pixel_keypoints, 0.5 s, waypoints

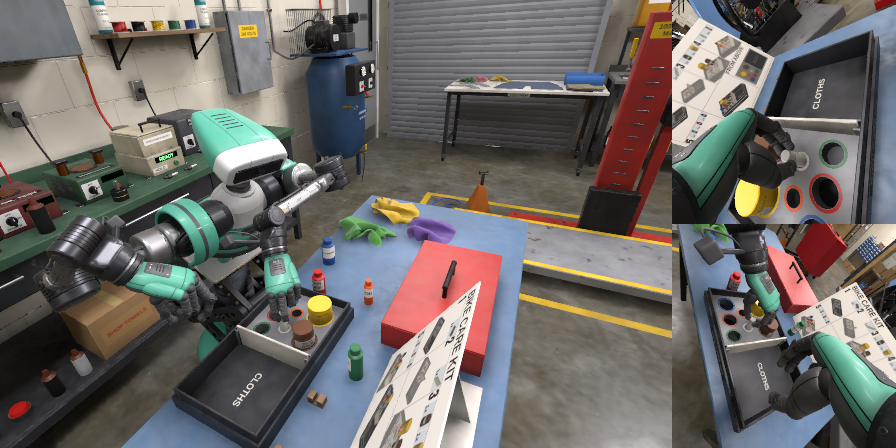R -278 170 660, 6 87 49, 96 -18 20, 36, tips 15 22 124, 23 72 125, 6 72 125, -10 40 66, -22 39 59. L -129 209 831, 10 88 46, -23 -43 87, 12, tips 15 -32 124, 24 -59 125, 6 -59 125, -10 -43 56, -22 -42 51. Base. Camera 663, -5 -87 -49

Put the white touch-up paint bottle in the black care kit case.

R333556500334639499369628501i500500500m500500500r500500499l501500499 L435568499444621507445641491t500508500i500490500m500491500r500503503l500501503 B500500500
